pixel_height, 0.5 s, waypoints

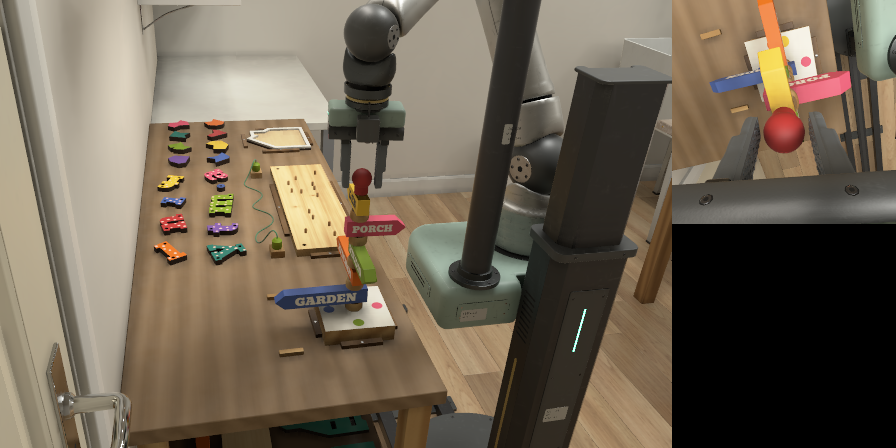R 58 402 895, 0 100 0, 100 0 5, 40. Base. Camera 679, 2 48 88, 100 -4 0

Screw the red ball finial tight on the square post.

R361178276500380500501
